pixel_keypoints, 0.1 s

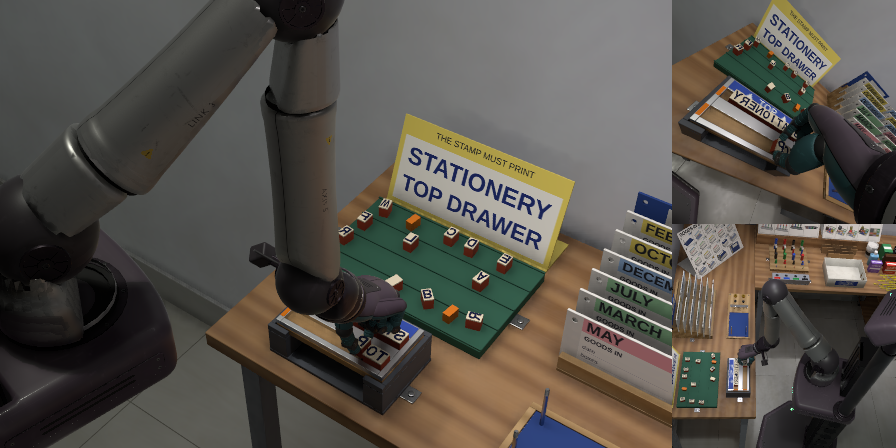R 35 152 1341, 2 75 66, 63 -53 57, 8, tips 15 30 124, 16 62 125, 7 45 62, -10 43 56, -22 41 51. Base. Camera 1087, -3 -74 -67

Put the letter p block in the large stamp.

R525581503521682505530670502t502517495i503484494m500500500r500500500l501500501 B500500500
